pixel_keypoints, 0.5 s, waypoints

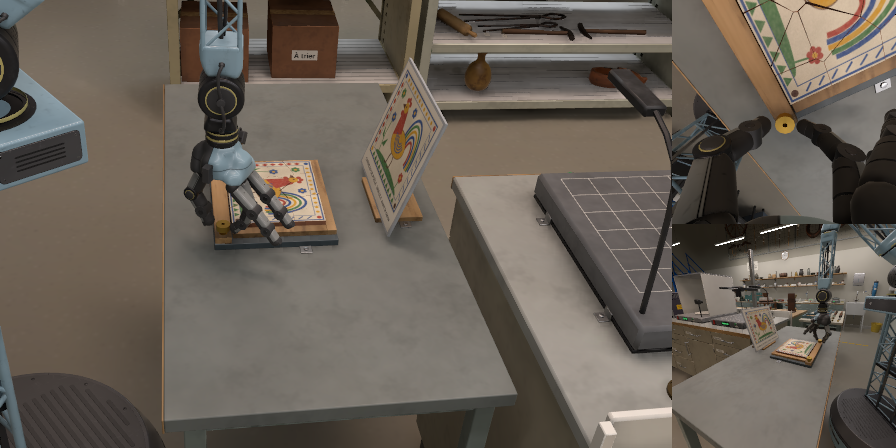R -220 -9 1625, -8 81 58, 93 26 -25, 34, tips 0 -30 176, 30 126 156, 0 28 178, -30 125 156. Base. Camera 1013, 7 -81 -58

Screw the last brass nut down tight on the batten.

R386417502374493498399497506t500501499m500500500r500500500 B500500500
